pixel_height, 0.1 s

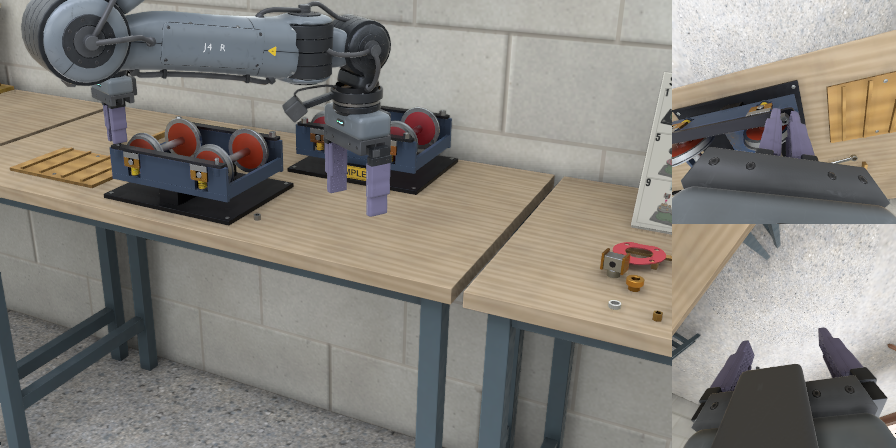R 26 428 1118, 0 100 0, 51 0 -86, 94. L -440 505 1652, 1 100 0, -61 0 79, 13. Base. Camera 638, 0 39 92, 100 0 0

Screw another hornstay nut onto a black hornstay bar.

R355193211 L116135133500484500497
